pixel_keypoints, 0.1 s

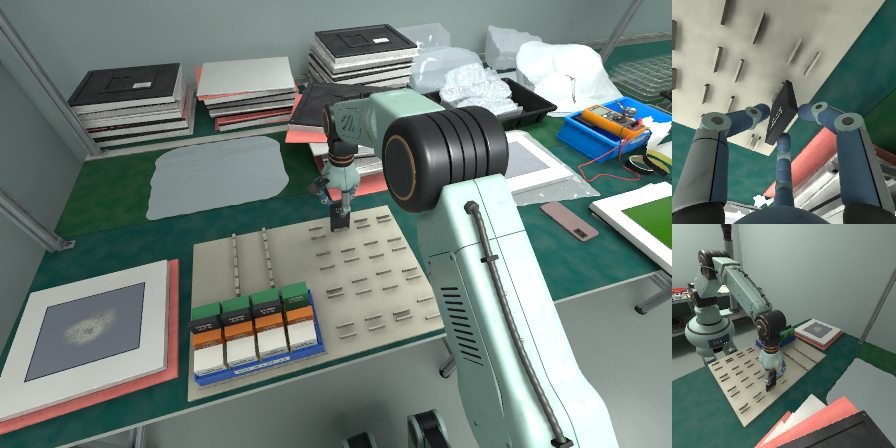R 10 -50 816, -1 66 75, -26 -73 64, 37, tips 0 -27 147, 23 13 146, -23 13 147. Base. Camera 1437, 0 -66 -75

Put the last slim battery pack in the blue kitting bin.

R504418500506480503500461497t500505500i496498500m504498500 B500500500
